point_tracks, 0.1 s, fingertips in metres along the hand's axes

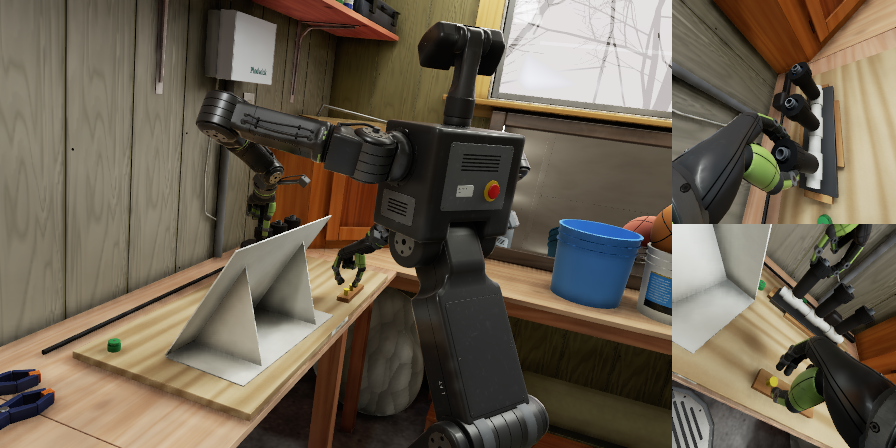R 34 163 1515, -12 96 24, -92 -20 35, 25, tips 15 27 125, 24 67 125, 6 67 125, -10 40 66, -21 39 60. L -208 19 1539, -13 97 23, 19 25 -95, 45, tips 15 -17 124, 24 -77 125, 6 -77 125, -10 -41 57, -22 -41 52. Base. Camera 584, 12 -96 -24
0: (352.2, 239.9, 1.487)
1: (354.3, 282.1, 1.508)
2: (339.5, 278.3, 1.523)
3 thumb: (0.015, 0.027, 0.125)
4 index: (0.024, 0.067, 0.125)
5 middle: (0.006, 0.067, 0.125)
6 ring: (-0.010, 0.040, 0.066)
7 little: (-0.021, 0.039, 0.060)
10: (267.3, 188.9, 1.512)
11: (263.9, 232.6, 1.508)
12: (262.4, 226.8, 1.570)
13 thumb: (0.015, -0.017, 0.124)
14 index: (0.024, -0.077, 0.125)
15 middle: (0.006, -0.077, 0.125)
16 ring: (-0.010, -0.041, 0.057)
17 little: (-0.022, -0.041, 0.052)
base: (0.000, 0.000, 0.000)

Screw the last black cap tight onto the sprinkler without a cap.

0: (352.4, 239.9, 1.487)
1: (354.4, 282.2, 1.508)
2: (339.7, 278.4, 1.523)
4 index: (0.023, 0.067, 0.126)
10: (267.2, 189.0, 1.513)
11: (261.8, 231.8, 1.516)
12: (264.3, 227.6, 1.565)
13 thumb: (0.016, -0.033, 0.121)
14 index: (0.023, -0.068, 0.124)
15 middle: (0.006, -0.069, 0.123)
16 ring: (-0.010, -0.043, 0.056)
17 little: (-0.022, -0.042, 0.051)
